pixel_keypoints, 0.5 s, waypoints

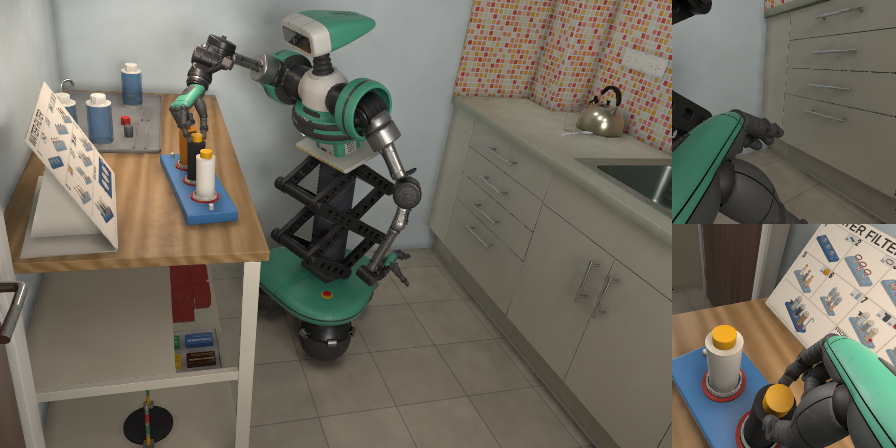R -372 -234 1481, 16 95 25, -57 30 -77, 18, tips 16 24 124, 16 70 125, 7 45 63, -10 43 56, -22 42 51. L 267 173 2099, 72 43 55, -8 83 -55, 96, tips 15 12 123, 21 -106 124, 4 -106 125, -13 -107 122, -28 -104 102. Base. Camera 1532, 12 -88 -47

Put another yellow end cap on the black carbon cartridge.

R350294496367360499354365495t499496500i500503500m500499510r500498507l501496507 L548548500569587500569547500 B500500500
